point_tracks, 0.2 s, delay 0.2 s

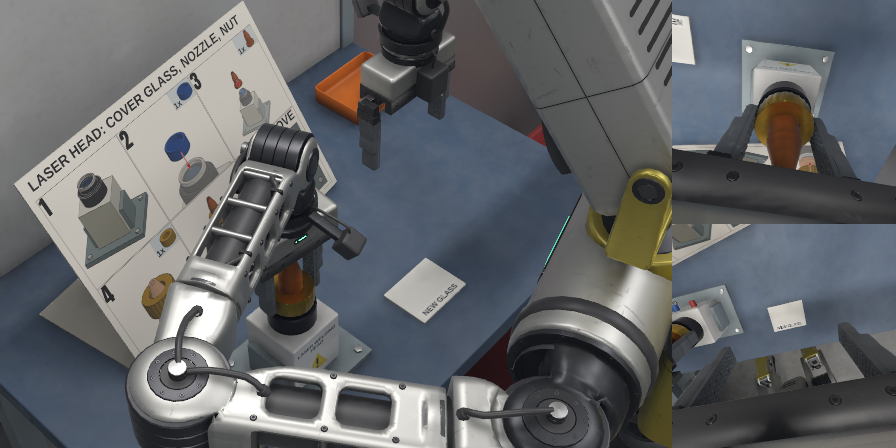R 81 -109 1181, 1 68 73, 68 -54 50, 110. L -54 76 1157, 0 68 73, -74 49 -46, 56. Base. Camera 1039, 0 -68 -73
0: (408.2, 48.9, 1.093)
1: (367.3, 159.0, 1.149)
2: (438.1, 104.8, 1.213)
10: (284.9, 217.1, 1.070)
11: (263.5, 305.3, 1.140)
12: (313.4, 271.6, 1.174)
base: (0.000, 0.000, 0.000)

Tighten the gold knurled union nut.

0: (408.3, 49.0, 1.093)
1: (367.4, 159.2, 1.148)
2: (438.2, 104.9, 1.213)
10: (285.8, 217.8, 1.069)
11: (263.2, 293.7, 1.152)
12: (316.4, 284.7, 1.161)
